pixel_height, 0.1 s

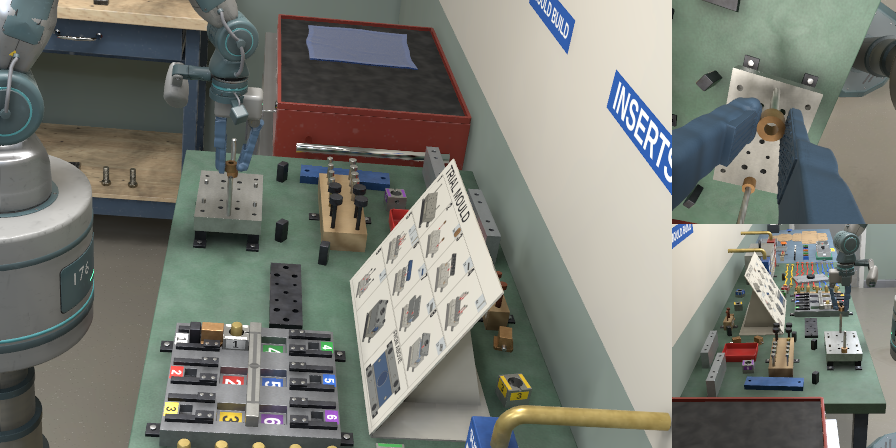R -120 802 1648, 0 100 1, -100 0 -5, 20. Base. Camera 967, 5 48 88, 99 -11 0

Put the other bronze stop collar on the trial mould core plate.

R224165162500500500480 B500500500
